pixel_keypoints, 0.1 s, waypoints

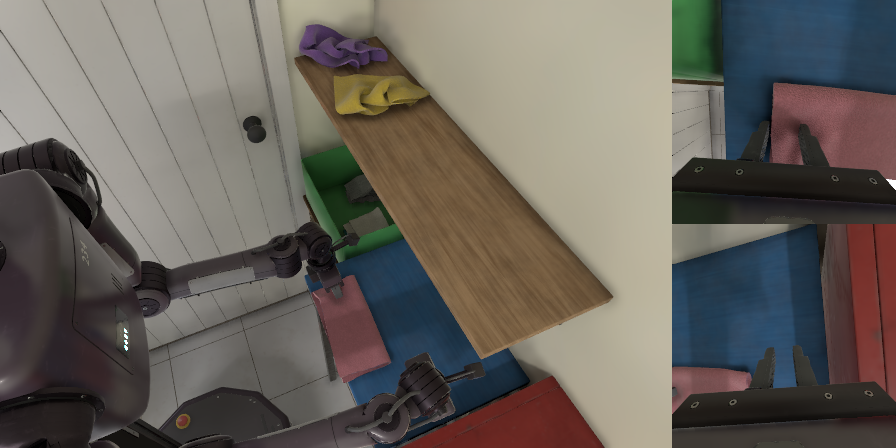R 200 327 879, 28 31 91, 38 84 -40, 22. L -2 163 1115, 23 60 76, 34 68 -65, 38. Base. Camera 1800, -5 -61 -79

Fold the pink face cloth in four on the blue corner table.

R591738501591720502602754499 L487556502501603505496582499 B500501500
